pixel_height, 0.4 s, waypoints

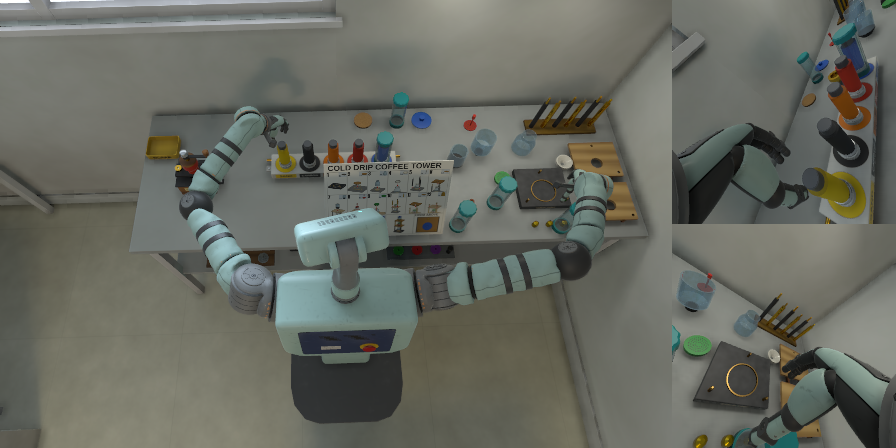R 719 1206 642, -1 100 1, 48 0 88, 75, tips 13 -5 105, 18 83 106, 4 83 106. L -201 1205 845, 0 100 0, -53 0 -85, 40, tips 13 -13 105, 18 -66 105, 4 -65 105. Base. Camera 1419, -1 92 40, 100 1 0

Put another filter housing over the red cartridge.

R584203184499524499499t500500500i500500500m500500500 L278135213500500499501t500500500i500500501m500500500 B500501501
